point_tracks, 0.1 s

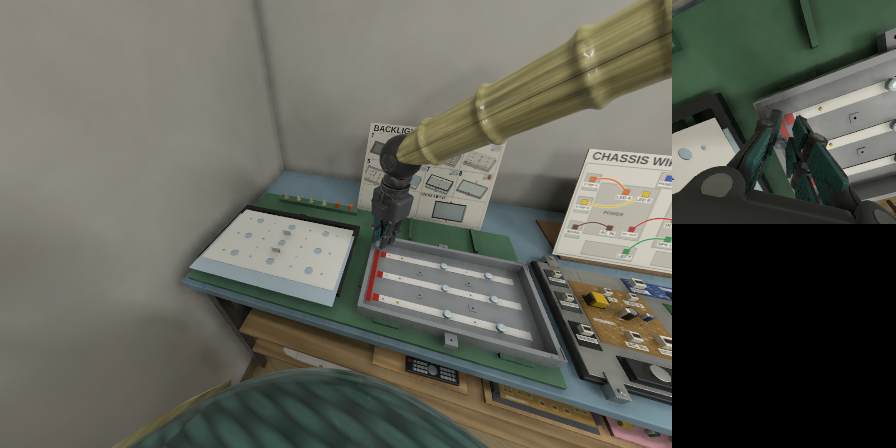R 130 36 609, -1 74 67, 59 55 -59, 17. Base. Head 30 42. Camera 521, 0 -74 -67
0: (390.7, 200.4, 0.528)
1: (378.1, 232.2, 0.619)
2: (387.8, 240.0, 0.598)
base: (0.000, 0.000, 0.000)
head: (0.521, 0.733)

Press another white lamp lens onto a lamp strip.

0: (399.2, 214.3, 0.490)
1: (386.2, 247.3, 0.579)
2: (394.2, 254.1, 0.562)
